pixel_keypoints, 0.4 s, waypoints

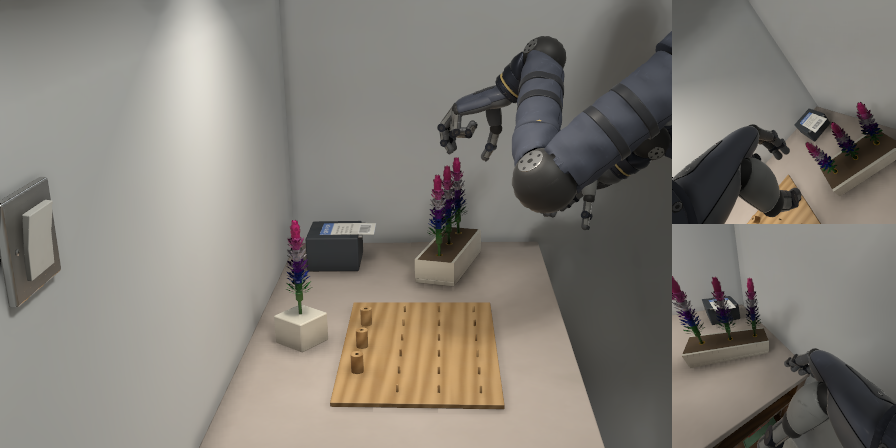R 466 -15 1786, -41 91 5, -49 -27 83, 96, tips 15 -12 123, 21 106 124, 4 106 125, -13 107 122, -28 104 102. L 245 -138 1620, -12 91 39, 89 27 -36, 49, tips 15 -14 124, 24 -79 125, 7 -79 125, -10 -40 66, -21 -39 59. Camera 652, -5 -95 -30

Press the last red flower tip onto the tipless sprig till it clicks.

R751407500747499500707477500t500500500i500500500 L664294472669397473635385473t500500500i500500500m500500500r500500500l500500500
